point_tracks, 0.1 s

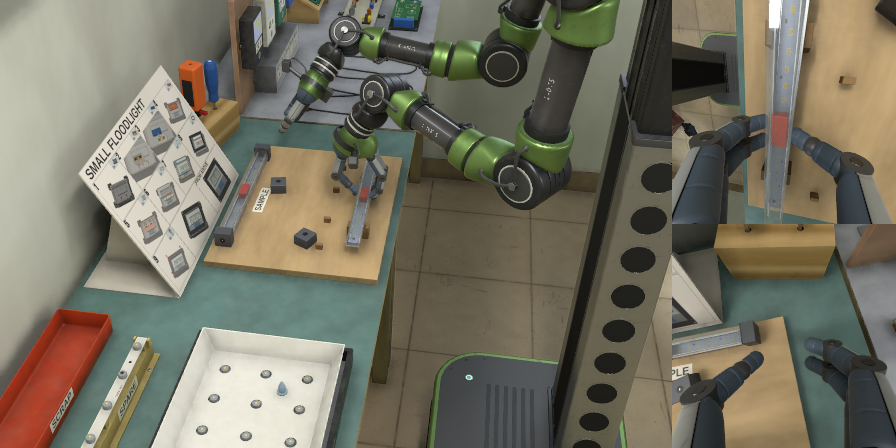R -109 -237 1935, -50 59 63, 29 -58 77, 44, tips 0 -31 145, 12 30 146, -12 30 146. L 54 -71 1763, 13 80 58, -98 0 21, 20, tips 0 14 141, 12 -24 145, -12 -23 146. Base. Camera 1062, 0 -80 -60
0: (313.0, 83.1, 1.859)
1: (282.8, 126.4, 1.910)
2: (292.1, 112.9, 1.959)
3: (0.000, -0.031, 0.145)
4: (0.012, 0.030, 0.146)
5: (-0.012, 0.030, 0.146)
10: (354.0, 139.5, 1.693)
11: (351.3, 189.0, 1.767)
12: (370.1, 188.8, 1.759)
13: (0.000, 0.014, 0.141)
14: (0.012, -0.024, 0.145)
15: (-0.012, -0.023, 0.146)
base: (0.000, 0.000, 0.000)

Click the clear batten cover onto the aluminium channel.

0: (312.1, 83.3, 1.860)
1: (282.0, 126.7, 1.911)
2: (291.3, 113.1, 1.960)
10: (354.2, 139.2, 1.693)
11: (354.8, 189.0, 1.765)
12: (366.6, 188.9, 1.759)
13: (0.000, -0.010, 0.130)
14: (0.012, 0.005, 0.135)
15: (-0.012, 0.005, 0.135)
